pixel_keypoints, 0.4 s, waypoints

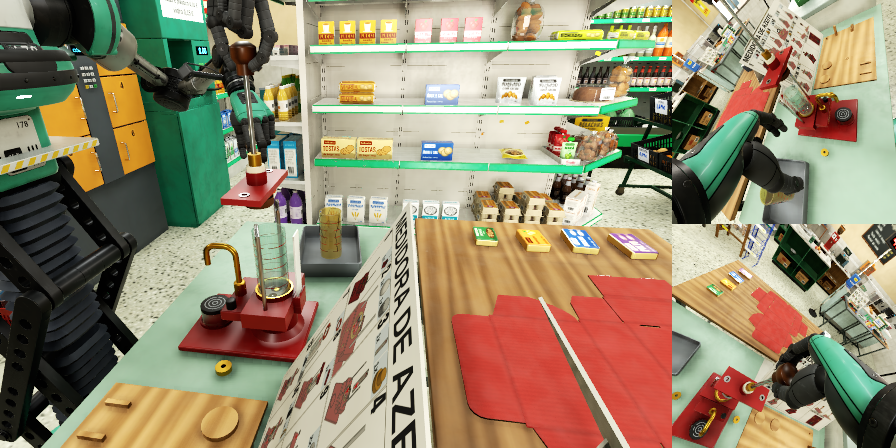R -127 -225 516, 2 91 41, 99 6 -16, 19, tips 15 29 124, 23 62 125, 6 63 125, -10 43 56, -22 42 51. L -184 -143 799, 2 91 41, -51 -35 79, 76, tips 15 -1 124, 24 -92 126, 6 -92 125, -10 -41 66, -21 -39 60. Camera 1255, -1 -91 -41

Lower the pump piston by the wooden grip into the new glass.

R406129544408267539423267544t500510497i499494498m500493497r500500500l501499500 L407310500407393497420405503t500500500i500499500m500500500r500500500l500500500
